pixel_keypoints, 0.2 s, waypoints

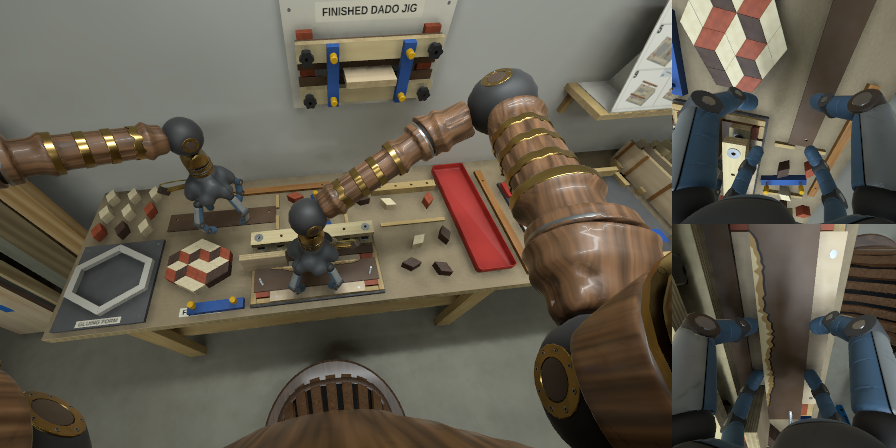R -60 141 826, 0 55 83, -62 65 -43, 102, tips 0 -61 179, 60 0 179, 0 60 179, -61 0 179. L -333 -33 844, 0 56 83, -90 -35 24, 102, tips 0 61 179, 61 0 179, 0 -61 179, -61 0 179. Base. Camera 788, 0 -55 -83

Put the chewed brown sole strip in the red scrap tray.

R476543501492548501465594501t500500500i500500500m500500500r500500500 L370438547372462550398492535t500500500i500500500m500501500r500500500 B500500500
